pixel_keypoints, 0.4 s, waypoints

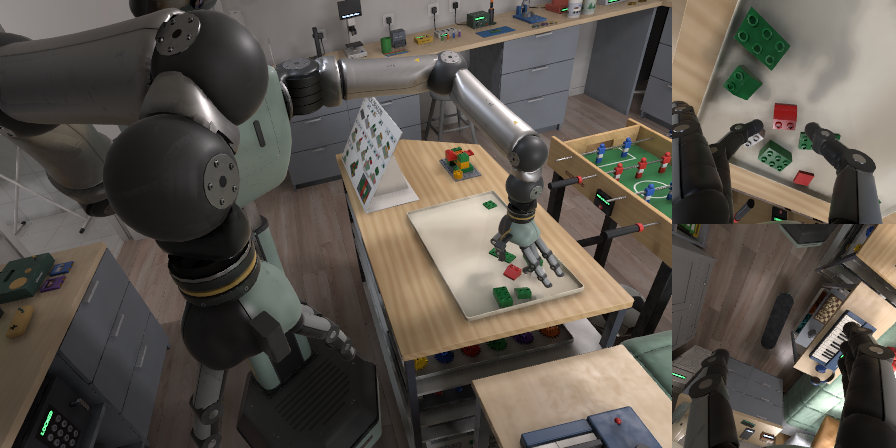R -58 155 391, 17 78 60, 71 -52 47, 126, tips 0 -75 145, 23 74 147, 0 74 147, -23 74 147. L 454 97 1042, 17 78 60, -62 -39 68, 48, tips 0 34 145, 23 -100 131, 0 -32 146, -23 -102 129. Base. Camera 1631, -17 -78 -60

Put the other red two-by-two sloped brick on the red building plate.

R398617499373829499493668499 L680507509667554503684568515t500489500i500497497m500510500r500500500 B500500500
